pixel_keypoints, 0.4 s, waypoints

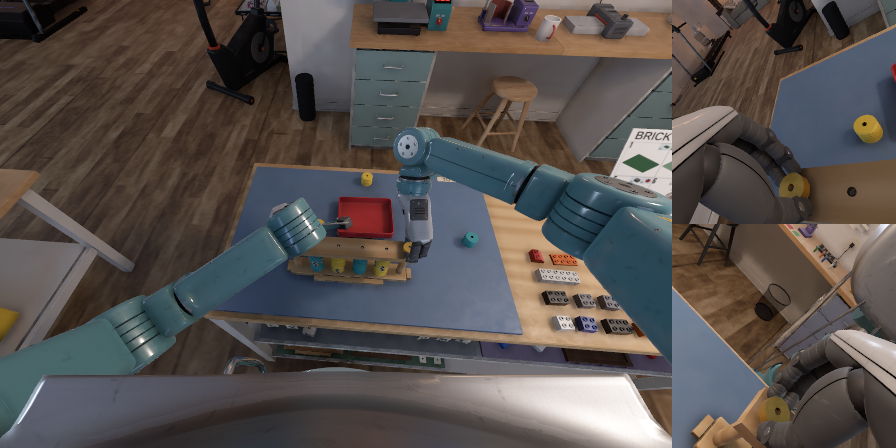R 165 51 611, -1 56 83, 2 83 -56, 20, tips 15 29 124, 24 64 125, 6 63 125. L -98 34 621, 0 56 83, 52 71 -48, 20, tips 16 -29 124, 24 -64 125, 7 -64 125. Base. Head 0 56. Camera 693, 0 -56 -83

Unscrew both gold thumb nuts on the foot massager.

R587487499570520502575548496t500497500i500503500m500504500 L448473500461532498450510502t500503500i500496500m500496500 B500500500 E500500
